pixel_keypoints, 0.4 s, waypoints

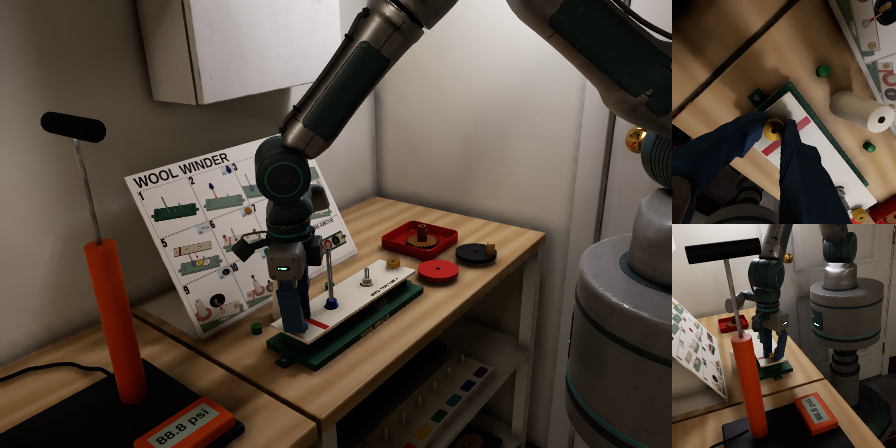R -58 142 878, 6 87 48, 11 -48 87, 24. Base. Camera 517, -6 -93 -37

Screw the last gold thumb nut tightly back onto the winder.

R454535500460641507473626484 B501500500
